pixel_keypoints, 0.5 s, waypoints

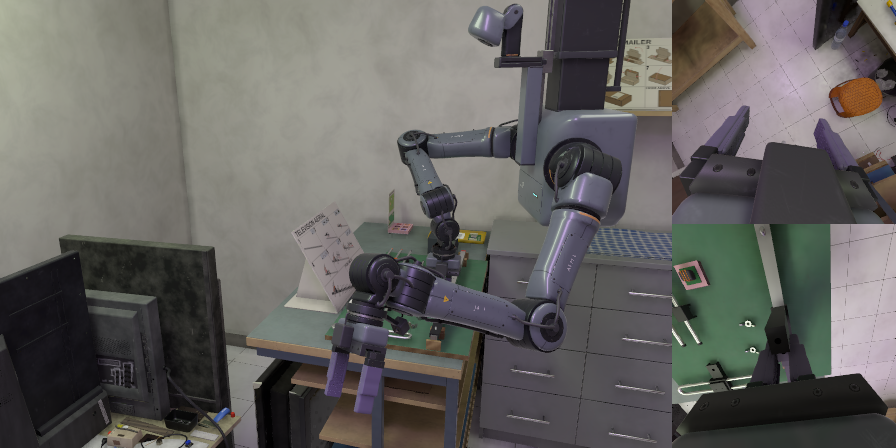R 314 210 1598, 2 96 28, 94 7 -32, 18. L 20 286 896, -22 97 -14, -46 2 89, 94. Base. Camera 769, -2 -96 -28

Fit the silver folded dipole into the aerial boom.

R606547500594603502615606498 L526649500
